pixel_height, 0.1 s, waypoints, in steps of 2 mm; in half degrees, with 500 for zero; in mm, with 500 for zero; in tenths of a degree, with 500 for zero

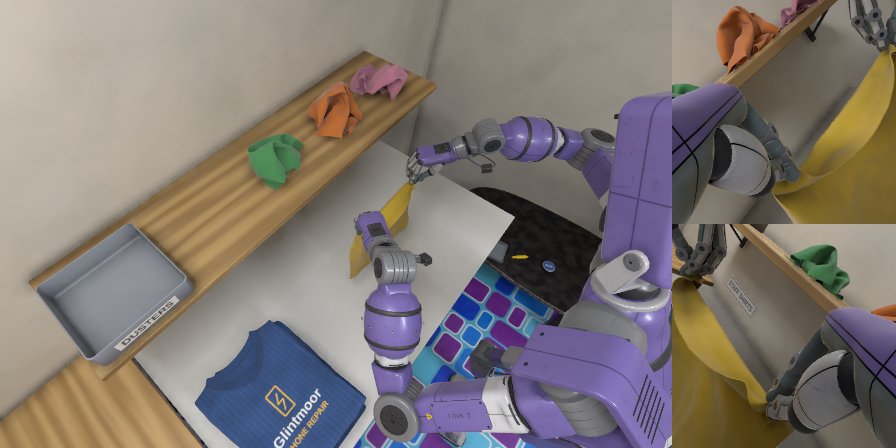R 222 773 670, -39 92 -2, -92 -39 -6, 0, tips 16 41 124, 21 50 126, 3 47 126, -13 47 122. L 90 776 491, -10 92 37, 23 39 -89, 0, tips 12 -58 119, 20 -49 122, 2 -61 125, -13 -53 121. Base. Camera 1826, 0 83 56, 100 0 0

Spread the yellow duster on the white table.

R411169542500501502501t506542474i497473485m503487492r500500500 L364222541508497502501t509474481i499516491m503512494r500500500 B499500500
